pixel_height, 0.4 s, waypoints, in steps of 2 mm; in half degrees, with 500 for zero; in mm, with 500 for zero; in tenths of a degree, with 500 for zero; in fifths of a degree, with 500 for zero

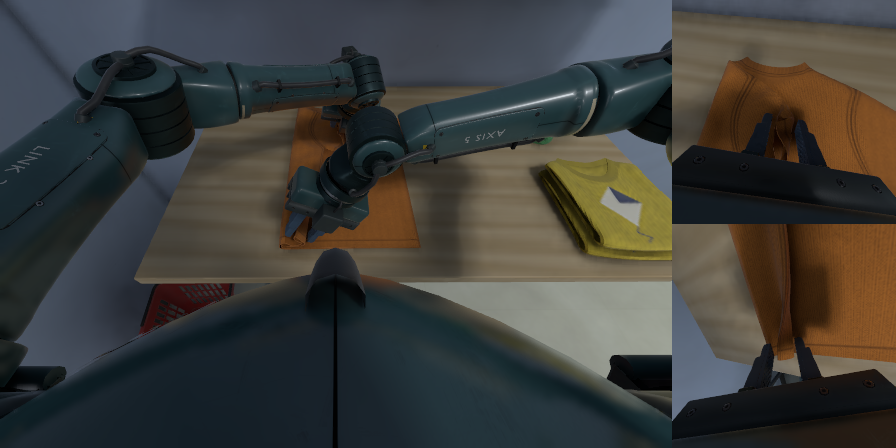R -58 371 244, -49 87 0, 87 49 1, 30. L 16 371 550, -13 77 63, 98 18 -1, 33. Base. Head 0 55. Camera 1181, 0 82 57, 100 0 0

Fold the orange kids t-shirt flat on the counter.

R323228409500500469503 L363120408502500487504 B500500500
